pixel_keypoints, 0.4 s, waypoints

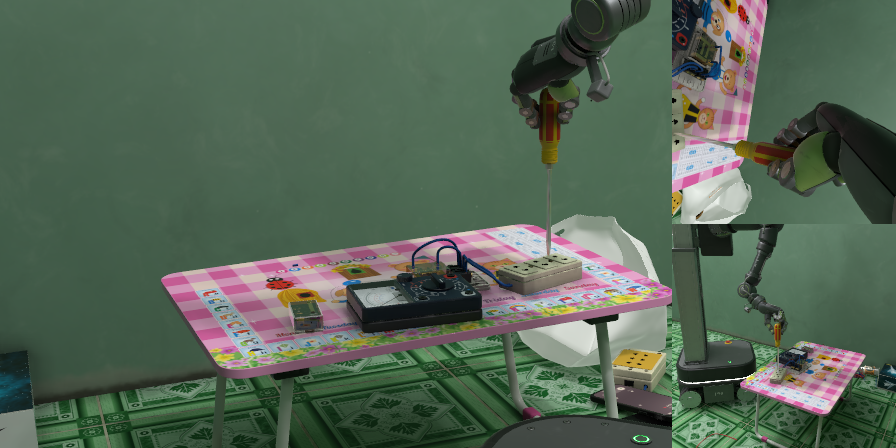R 275 -141 1437, 36 55 75, -87 -9 49, 19, tips 17 35 112, 27 69 114, 7 70 114, -12 47 55, -26 42 54. Camera 766, -5 -97 -26

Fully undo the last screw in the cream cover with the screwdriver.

R651239533713336501704332503t506533482i497482496m499482493r500500500l500500500
